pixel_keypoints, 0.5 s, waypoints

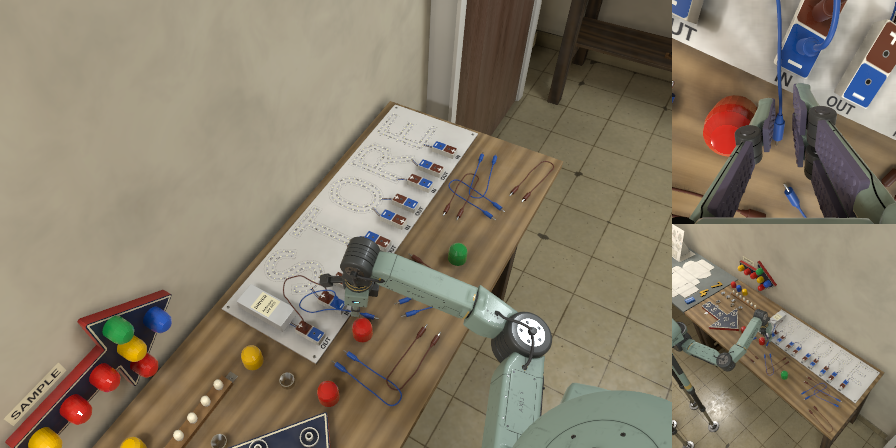R 48 198 1444, -1 52 85, 12 -85 52, 15. Base. Camera 2102, -8 -62 -78

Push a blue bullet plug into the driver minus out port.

R519593512519631513521620508 B500500500
